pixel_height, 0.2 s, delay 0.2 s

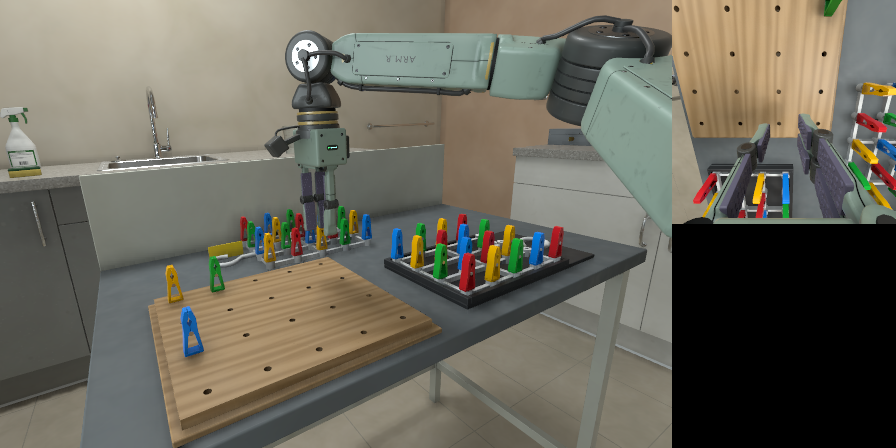R -27 155 576, 0 100 0, -50 0 86, 34. Camera 281, -1 27 96, 100 4 0

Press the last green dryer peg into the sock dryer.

R258225126500500501500
